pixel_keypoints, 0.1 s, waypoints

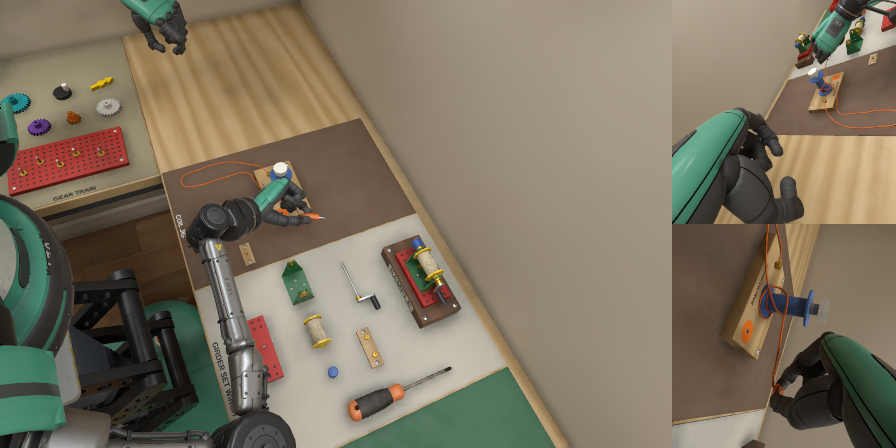R -60 -16 835, 77 32 55, 1 -87 50, 0, tips 16 40 124, 16 59 125, 7 45 63, -10 43 56, -22 42 51. L -342 -354 886, 17 59 79, -88 -28 40, 14, tips 18 -27 106, 17 -67 107, 6 -44 74, -10 -40 66, -22 -40 59. Base. Camera 785, 6 -49 -87

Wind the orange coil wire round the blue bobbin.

R449418538495462537496447540t502525489i505474488m500499500r500500501l501499501 L307159501330244502343247500t499500501i500500501m500500499r500500500l501500500 B500500500
